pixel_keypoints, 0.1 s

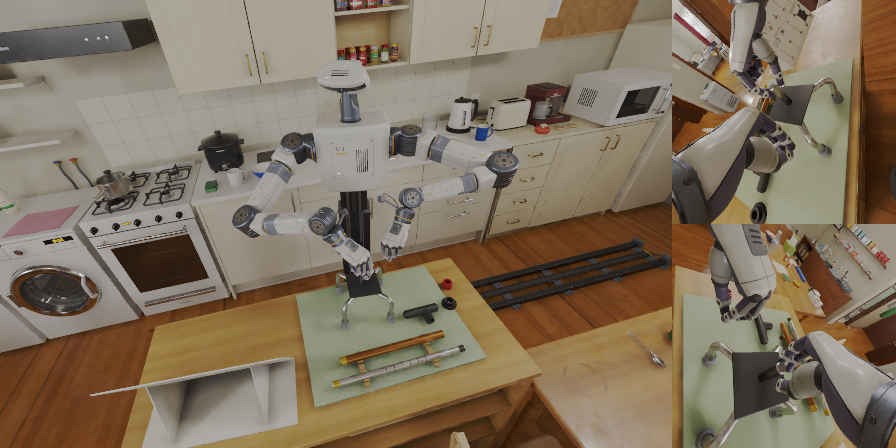R 82 160 1014, 12 81 57, 87 18 -45, 19, tips 12 33 126, 22 67 126, 2 66 127, -10 40 66, -21 39 59. L 191 115 1090, 7 80 60, 60 -51 61, 0, tips 15 -41 124, 24 -50 125, 6 -49 125, -10 -41 60, -21 -41 55. Base. Camera 927, -8 -80 -59

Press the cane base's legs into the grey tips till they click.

R517540487512577493527585484t502490499i502507499m503504499r500500500l500500500 L546513493547550493545555493t500496499i499502499m500502499r500500500l500500500 B500500500
